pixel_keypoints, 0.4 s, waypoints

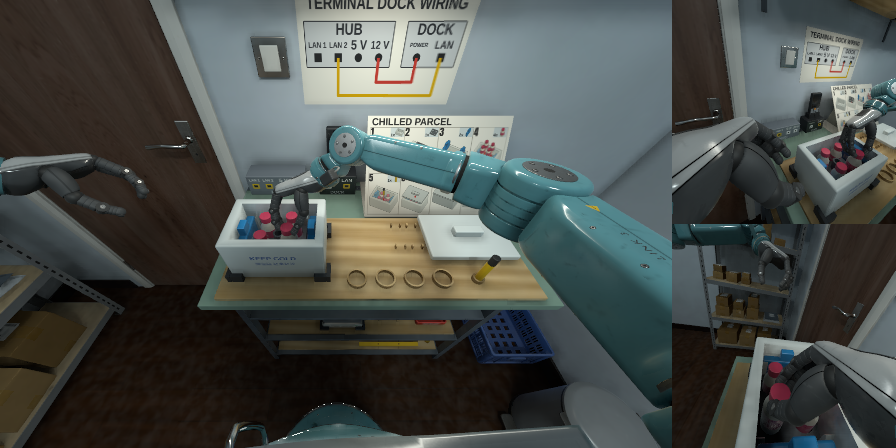R -109 7 502, -20 91 35, -91 -31 29, 22, tips 15 29 124, 21 65 125, 4 67 125. L -380 -44 410, 70 55 45, -14 73 -67, 39, tips 15 -20 124, 21 -74 125, 4 -74 125. Base. Head -3 47. Camera 524, 0 -68 -73

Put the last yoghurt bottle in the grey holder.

R460440542458518543448512534t502515496i500490497m500494498 L209395500279481495306446504t500500500i500500500m500500500 B500500500 E500500
